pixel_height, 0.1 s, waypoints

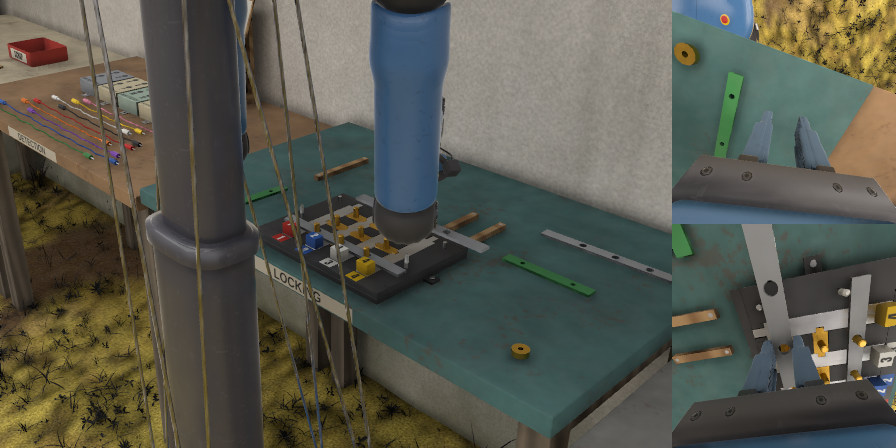R 159 687 1413, 0 100 0, -72 0 -69, 24. L -305 680 1688, 0 100 -1, -78 0 63, 31. Base. Camera 769, 0 44 90, 100 0 0

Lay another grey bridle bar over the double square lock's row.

R374211083501496500476 L198159090500501500500 B500499500
